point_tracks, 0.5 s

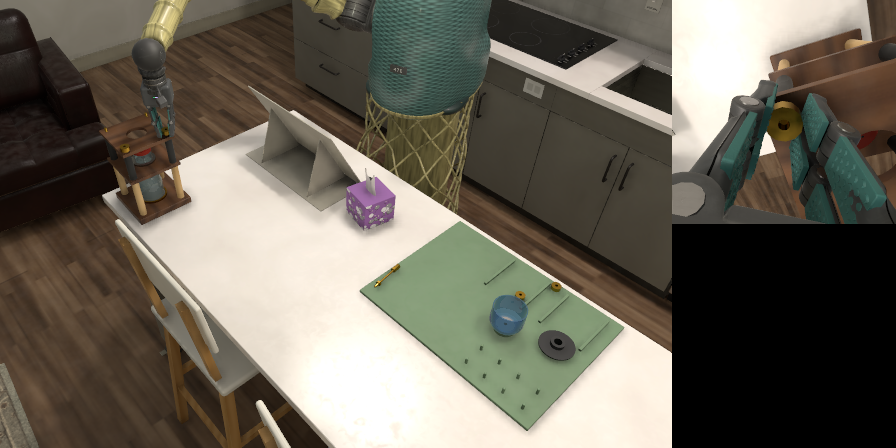R -506 -286 1730, 0 74 67, -99 8 -9, 23. Base. Camera 1250, 1 -74 -67
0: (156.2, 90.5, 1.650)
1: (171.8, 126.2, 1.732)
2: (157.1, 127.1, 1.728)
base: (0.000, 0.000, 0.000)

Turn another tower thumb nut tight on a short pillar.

0: (156.1, 90.3, 1.648)
1: (173.8, 125.8, 1.732)
2: (154.9, 127.2, 1.726)
